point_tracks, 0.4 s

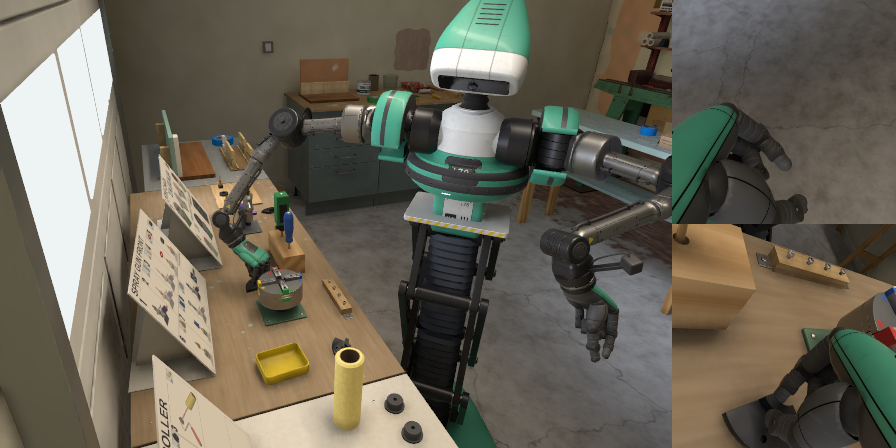R -235 168 1444, -3 89 46, 96 16 -24, 0, tips 15 36 124, 16 57 125, 7 45 64, -10 42 57, -22 41 52. L 486 236 869, -2 100 -3, -80 -4 -59, 13, tips 15 -27 124, 15 -66 125, 7 -44 74, -10 -40 66, -22 -39 60. Base. Camera 832, 3 -89 -45
0: (256.0, 244.1, 1.388)
1: (254.7, 277.6, 1.446)
2: (260.8, 278.9, 1.441)
3: (0.015, 0.036, 0.124)
4: (0.016, 0.057, 0.125)
5: (0.007, 0.045, 0.064)
6: (-0.010, 0.042, 0.057)
7: (-0.022, 0.041, 0.052)
10: (600.0, 286.1, 0.873)
11: (595.3, 352.9, 0.860)
12: (603.8, 350.6, 0.879)
13: (0.015, -0.027, 0.124)
14: (0.015, -0.066, 0.125)
15: (0.007, -0.044, 0.074)
16: (-0.010, -0.040, 0.066)
17: (-0.022, -0.039, 0.060)
base: (0.000, 0.000, 0.000)

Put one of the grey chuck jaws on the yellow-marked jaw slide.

0: (256.0, 232.8, 1.365)
1: (254.6, 267.5, 1.422)
2: (260.9, 268.4, 1.418)
3: (0.016, 0.046, 0.121)
4: (0.018, 0.049, 0.122)
5: (0.006, 0.045, 0.063)
6: (-0.010, 0.043, 0.056)
7: (-0.022, 0.042, 0.051)
10: (600.0, 286.1, 0.873)
11: (595.3, 352.8, 0.860)
12: (603.8, 350.6, 0.879)
15: (0.006, -0.043, 0.073)
16: (-0.010, -0.040, 0.065)
